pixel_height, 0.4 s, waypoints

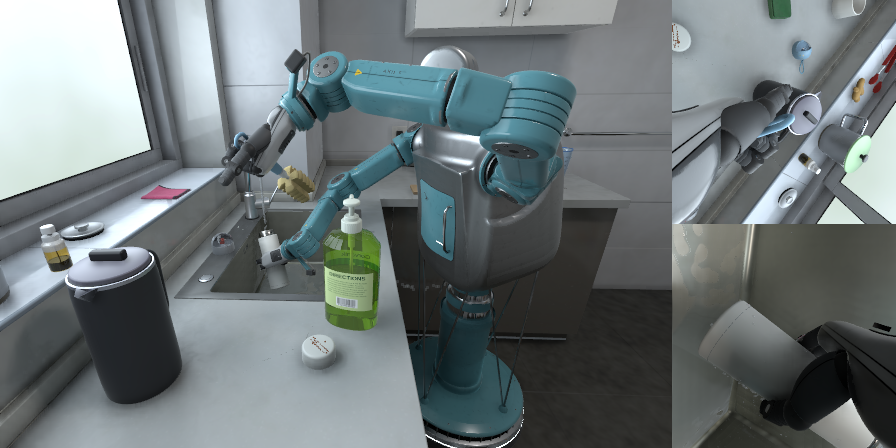R -218 577 1031, -12 55 83, -97 13 -22, 39, tips 15 21 123, 21 76 124, 4 74 125. L -198 98 526, -100 0 -2, 0 -95 32, 0, tips 65 -96 79, 23 -44 60, 5 -43 55. Base. Camera 695, -1 39 92, 100 1 0

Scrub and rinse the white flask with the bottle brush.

R274261119500500500485t504537487i499472493m500489497 L207150597500500500500t499500500i501497495m501495496
